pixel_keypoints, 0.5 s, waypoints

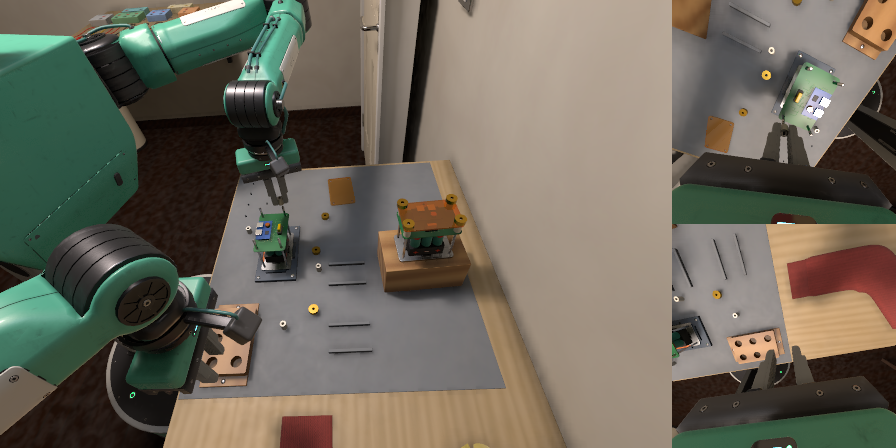R -163 180 414, 7 66 75, 1 75 -66, 24. L -119 -56 667, 7 66 75, -96 24 -12, 11. Base. Camera 592, -7 -66 -75

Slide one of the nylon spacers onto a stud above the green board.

R332645500 L431390504439463505448460503 B500500500
